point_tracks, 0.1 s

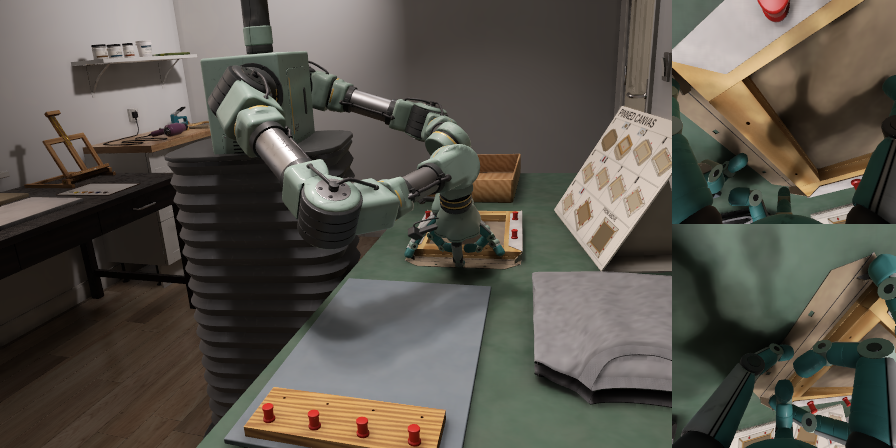R 258 80 1138, 19 78 60, 25 -63 74, 12, tips 0 4 144, 17 10 108, -16 10 108. L 267 59 1218, 13 96 25, 31 -28 91, 142, tips 0 106 130, 95 -54 129, -95 -55 129. Base. Camera 441, -8 -95 -29
0: (456.1, 216.2, 1.066)
1: (458.7, 267.0, 1.126)
2: (460.0, 256.3, 1.150)
3: (0.000, 0.004, 0.144)
4: (0.017, 0.010, 0.108)
5: (-0.016, 0.010, 0.108)
10: (451.2, 197.2, 1.189)
11: (459.0, 238.7, 1.292)
12: (451.2, 262.2, 1.144)
13: (0.000, 0.106, 0.130)
14: (0.095, -0.054, 0.129)
15: (-0.095, -0.055, 0.129)
base: (0.000, 0.000, 0.000)

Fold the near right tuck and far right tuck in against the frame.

0: (456.2, 218.1, 1.068)
1: (458.5, 269.0, 1.127)
2: (459.9, 258.0, 1.152)
3: (0.000, -0.007, 0.150)
4: (0.017, 0.010, 0.109)
10: (456.7, 195.9, 1.193)
11: (464.7, 237.6, 1.295)
12: (457.8, 260.5, 1.147)
13: (0.000, 0.108, 0.127)
14: (0.096, -0.055, 0.128)
15: (-0.096, -0.055, 0.128)
